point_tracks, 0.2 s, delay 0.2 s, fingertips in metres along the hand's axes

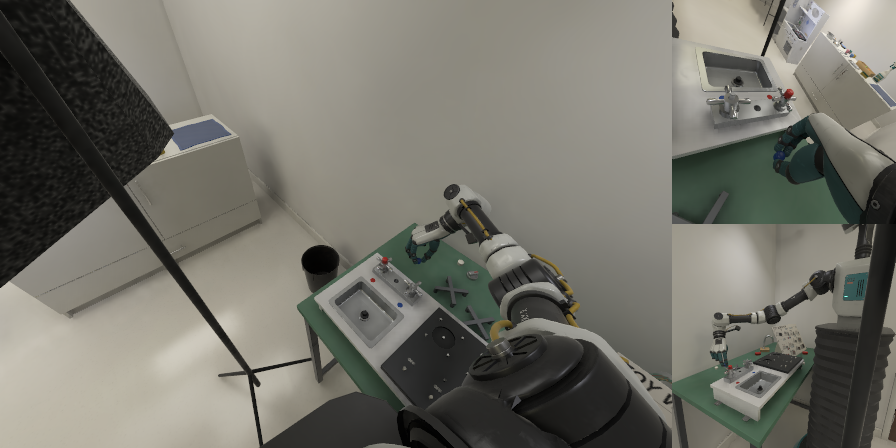R 266 110 829, 0 79 61, -99 -7 9, 9, tips 15 35 125, 24 59 126, 6 59 125, -10 41 58, -21 40 52. Base. Head -30 44. Camera 1568, 0 -72 -70
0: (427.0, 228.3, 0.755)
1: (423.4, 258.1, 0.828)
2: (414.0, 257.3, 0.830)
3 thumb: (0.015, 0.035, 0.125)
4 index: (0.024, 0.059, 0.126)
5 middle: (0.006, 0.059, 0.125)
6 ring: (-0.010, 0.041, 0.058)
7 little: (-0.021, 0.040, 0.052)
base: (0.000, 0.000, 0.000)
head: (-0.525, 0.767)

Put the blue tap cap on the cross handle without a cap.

0: (425.2, 238.3, 0.651)
1: (421.2, 269.6, 0.728)
2: (415.1, 271.8, 0.723)
3 thumb: (0.017, 0.047, 0.120)
4 index: (0.023, 0.052, 0.123)
5 middle: (0.006, 0.054, 0.123)
6 ring: (-0.010, 0.042, 0.056)
7 little: (-0.021, 0.041, 0.051)
head: (-0.523, 0.767)
